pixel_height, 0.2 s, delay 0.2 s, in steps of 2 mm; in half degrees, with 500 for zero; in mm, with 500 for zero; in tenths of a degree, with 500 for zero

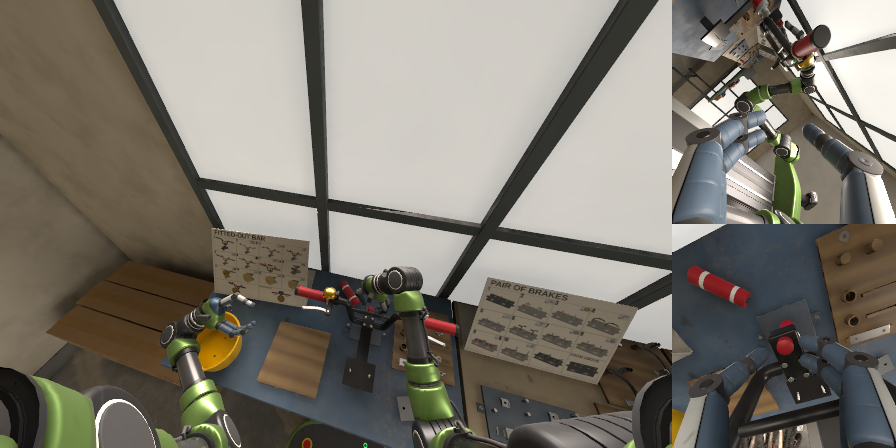R 124 756 369, 0 100 0, 86 0 -50, 33, tips 0 -26 146, 12 25 146, -12 25 147. L -255 650 288, 99 -9 -9, 0 -69 73, 40, tips 0 29 146, 12 -28 147, -12 -28 146. Base. Camera 1703, 0 69 72, 100 0 0

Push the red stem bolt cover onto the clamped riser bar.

R370305474500500500487t500508500i500493500m500493500 L248314526500500500501t500500500i500500500m500501500
